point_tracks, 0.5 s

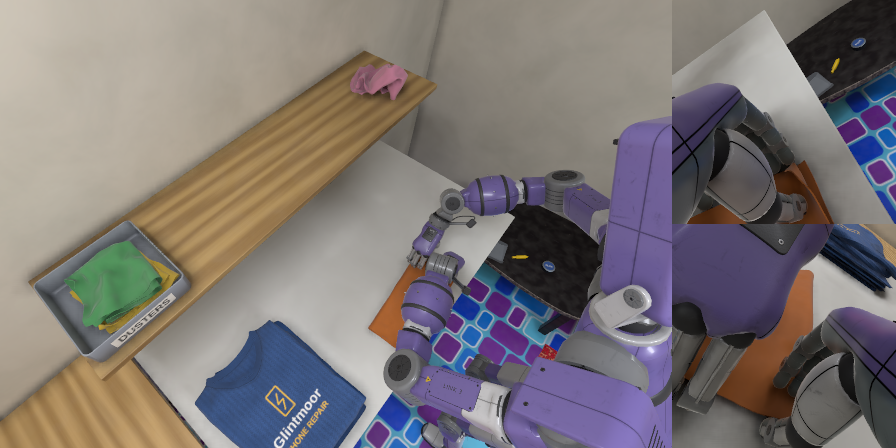R 284 121 1159, -1 63 78, -68 57 -46, 29, tips 16 25 124, 21 68 125, 4 69 125, -13 69 122. L 356 172 1126, 2 60 80, -62 63 -46, 28, tips 15 -25 124, 21 -68 125, 4 -68 125, -13 -69 121. Base. Camera 1826, 0 -56 -83
0: (430.1, 238.3, 1.065)
1: (426.3, 255.5, 1.170)
2: (417.9, 264.7, 1.148)
3: (0.016, 0.025, 0.124)
4: (0.021, 0.068, 0.125)
5: (0.004, 0.069, 0.125)
6: (-0.013, 0.069, 0.122)
10: (457.0, 257.6, 1.030)
11: (443.6, 282.7, 1.115)
12: (450.9, 272.0, 1.137)
13: (0.015, -0.025, 0.124)
14: (0.021, -0.068, 0.125)
15: (0.004, -0.068, 0.125)
16: (-0.013, -0.069, 0.121)
base: (0.000, 0.000, 0.000)

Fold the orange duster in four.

0: (429.9, 238.6, 1.068)
1: (424.1, 258.0, 1.167)
2: (419.7, 262.9, 1.155)
3: (0.015, 0.031, 0.124)
4: (0.021, 0.061, 0.125)
5: (0.004, 0.061, 0.125)
6: (-0.013, 0.059, 0.122)
10: (456.3, 258.2, 1.033)
11: (444.3, 281.6, 1.121)
12: (449.3, 274.4, 1.136)
13: (0.015, -0.032, 0.124)
14: (0.021, -0.059, 0.125)
15: (0.004, -0.060, 0.125)
16: (-0.013, -0.059, 0.122)
